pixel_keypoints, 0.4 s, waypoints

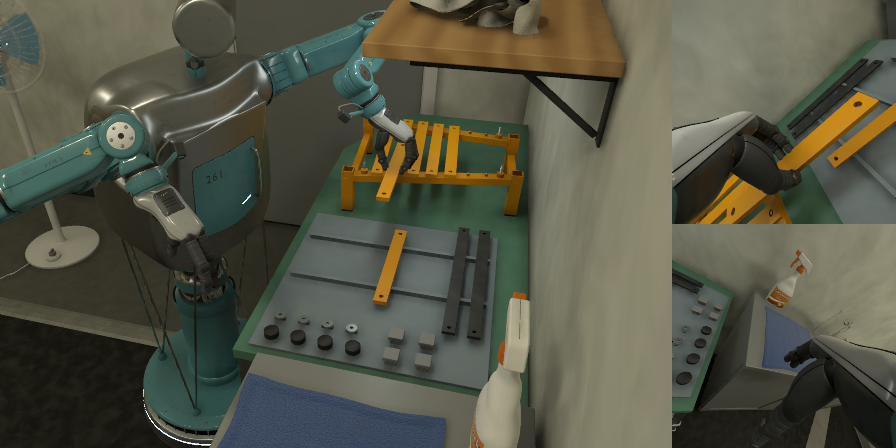R -233 68 945, 1 82 57, 69 41 -60, 96, tips 15 -12 123, 21 106 124, 4 106 125. L 136 -134 1370, 0 83 56, -97 -13 20, 23, tips 15 -27 124, 24 -65 125, 7 -65 125. Base. Camera 852, -1 -82 -57

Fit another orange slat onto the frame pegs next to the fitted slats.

R343467500336538500375586500i500500500 L602314560592381556603382559t502476492i498511497m499512495 B500500500
